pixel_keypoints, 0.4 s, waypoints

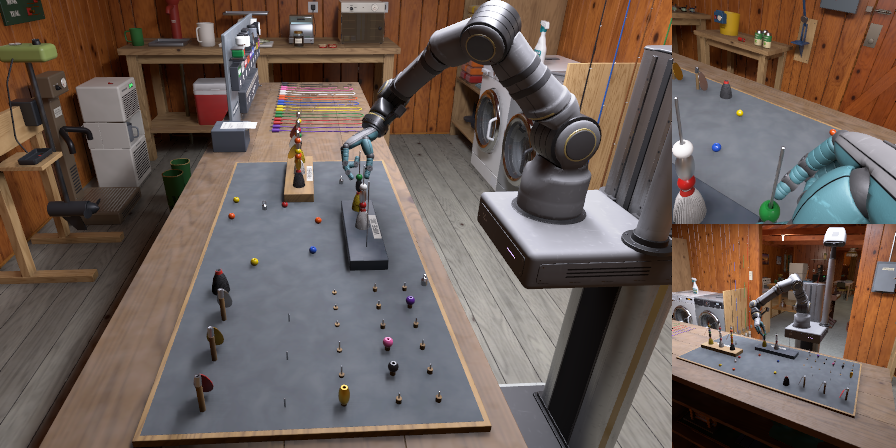R 51 -113 1105, 9 99 -10, -99 7 -13, 13, tips 13 21 105, 13 56 105, 5 37 60. Base. Camera 535, 0 -89 -46

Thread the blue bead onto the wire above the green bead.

R516343501529418500512420500t500500500i500501500m500500502 B500500500
